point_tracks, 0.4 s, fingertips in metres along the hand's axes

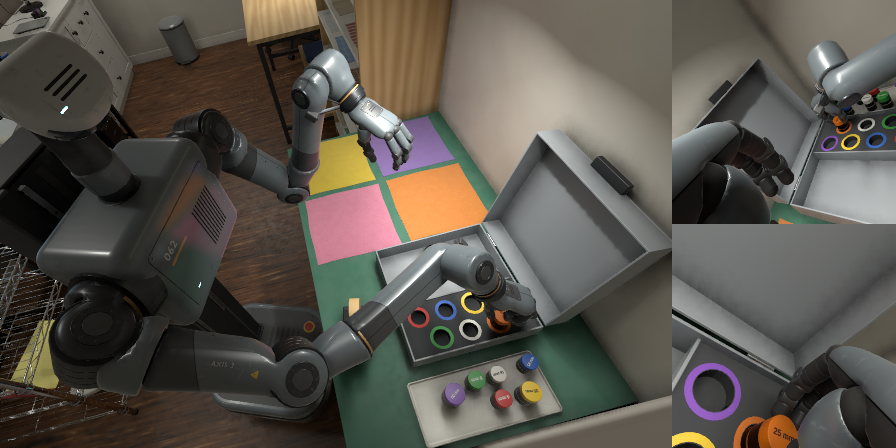R 368 199 738, 12 69 72, 99 0 -16, 27, tips 16 24 123, 25 68 125, 6 68 124, -14 43 56. L 111 -147 761, 28 64 72, -80 -26 54, 48, tips 16 -15 123, 26 -79 125, 6 -80 125, -15 -79 121. Base. Camera 1599, -13 -58 -80
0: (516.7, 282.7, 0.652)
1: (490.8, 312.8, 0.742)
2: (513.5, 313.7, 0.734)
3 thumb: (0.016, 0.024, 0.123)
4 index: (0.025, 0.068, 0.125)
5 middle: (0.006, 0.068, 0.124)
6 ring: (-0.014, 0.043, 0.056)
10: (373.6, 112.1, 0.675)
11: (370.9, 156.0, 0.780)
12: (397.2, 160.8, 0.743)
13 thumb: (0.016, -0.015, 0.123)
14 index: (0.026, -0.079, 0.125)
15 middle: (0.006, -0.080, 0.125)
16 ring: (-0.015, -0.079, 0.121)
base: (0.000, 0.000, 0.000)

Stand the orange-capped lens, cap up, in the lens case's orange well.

0: (515.5, 284.1, 0.658)
1: (493.4, 313.9, 0.746)
2: (509.0, 314.5, 0.741)
3 thumb: (0.018, 0.036, 0.121)
4 index: (0.024, 0.060, 0.123)
5 middle: (0.006, 0.062, 0.123)
6 ring: (-0.013, 0.043, 0.056)
10: (373.5, 112.2, 0.675)
11: (370.7, 156.1, 0.779)
12: (397.2, 160.8, 0.743)
15 middle: (0.006, -0.079, 0.125)
